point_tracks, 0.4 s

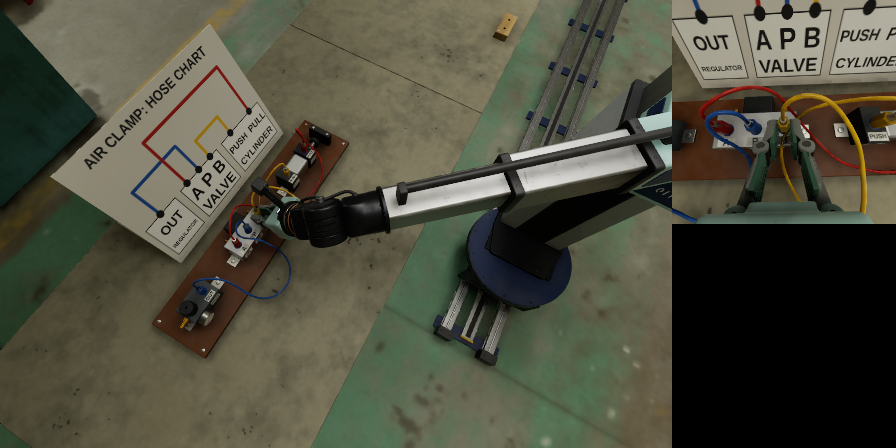R -166 -20 774, -65 -8 76, 50 -80 34, 15. Base. Camera 793, 4 -36 -93
0: (290.3, 217.5, 0.683)
1: (256.1, 220.1, 0.768)
2: (265.0, 207.8, 0.780)
base: (0.000, 0.000, 0.000)

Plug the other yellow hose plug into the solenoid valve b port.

0: (290.5, 217.0, 0.683)
1: (254.8, 221.7, 0.766)
2: (266.2, 205.9, 0.782)
